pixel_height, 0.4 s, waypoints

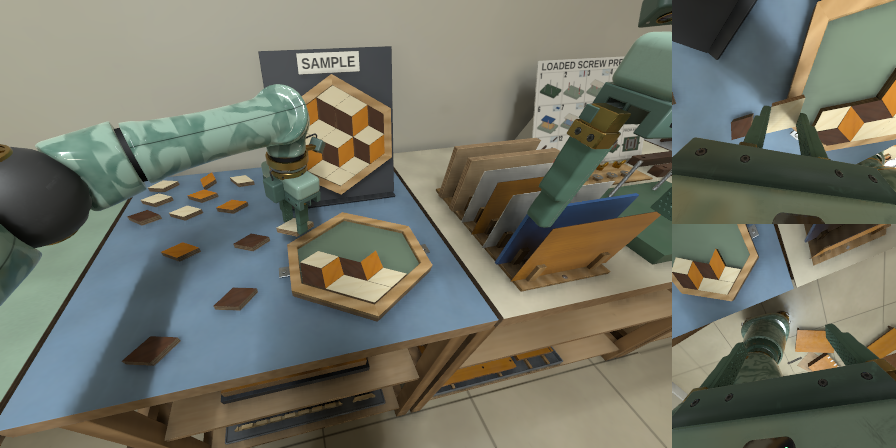R 239 141 174, 0 100 0, 100 0 7, 110. L -84 354 388, -2 100 -1, 69 1 -72, 37. Base. Camera 421, 0 68 73, 100 0 0

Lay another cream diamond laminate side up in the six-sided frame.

R611206280500500500500 L339232067500503499490 B500500500
